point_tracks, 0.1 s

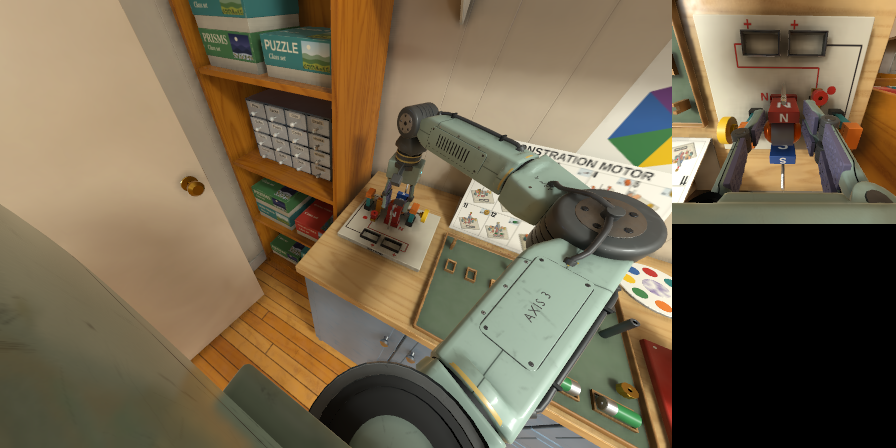R 185 -65 687, 0 70 72, -86 -37 35, 48. Base. Camera 561, 0 -69 -72
0: (404.2, 167.8, 0.601)
1: (406.0, 205.7, 0.675)
2: (385.0, 198.3, 0.699)
base: (0.000, 0.000, 0.000)

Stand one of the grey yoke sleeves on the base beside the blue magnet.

0: (409.4, 158.6, 0.575)
1: (410.8, 199.1, 0.649)
2: (388.8, 191.6, 0.673)
